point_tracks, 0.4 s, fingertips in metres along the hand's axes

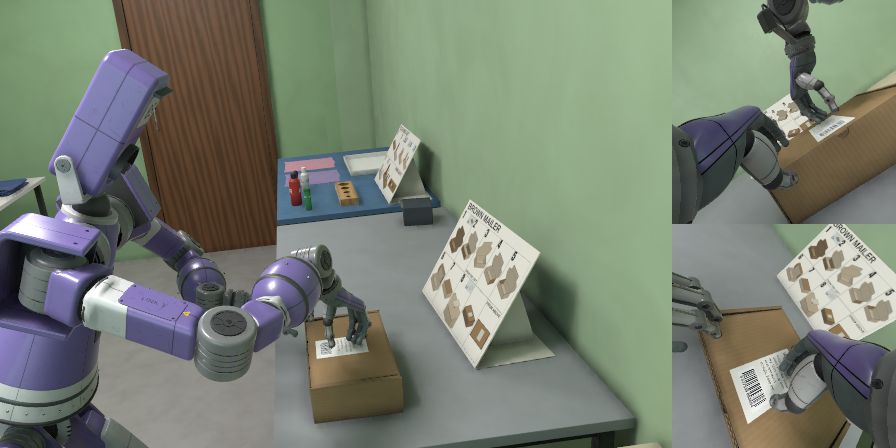R 13 253 1319, -4 97 22, 77 -11 63, 39, tips 15 20 124, 21 73 125, 4 74 125, -12 74 122. L -83 238 1419, 74 64 22, -67 70 24, 40, tips 14 -19 125, 21 -74 126, 4 -74 125, -13 -75 122. Base. Camera 779, -9 -94 -33
0: (343.1, 286.1, 1.293)
1: (330.4, 340.9, 1.301)
2: (350.8, 334.8, 1.337)
3 thumb: (0.015, 0.020, 0.124)
4 index: (0.021, 0.073, 0.125)
5 middle: (0.004, 0.074, 0.125)
6 ring: (-0.012, 0.074, 0.122)
10: (261.1, 292.3, 1.392)
11: (291.5, 331.6, 1.426)
12: (308.3, 314.8, 1.411)
13 thumb: (0.014, -0.019, 0.125)
14 index: (0.021, -0.074, 0.126)
15 middle: (0.004, -0.074, 0.125)
16 ring: (-0.013, -0.075, 0.122)
base: (0.000, 0.000, 0.000)

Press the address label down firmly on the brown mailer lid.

0: (337.1, 287.6, 1.293)
1: (322.0, 340.8, 1.309)
2: (345.5, 336.4, 1.337)
3 thumb: (0.015, 0.021, 0.124)
4 index: (0.021, 0.073, 0.126)
10: (263.0, 296.3, 1.400)
11: (292.9, 335.5, 1.433)
12: (309.7, 318.9, 1.419)
13 thumb: (0.015, -0.019, 0.125)
15 middle: (0.004, -0.075, 0.125)
16 ring: (-0.012, -0.074, 0.122)
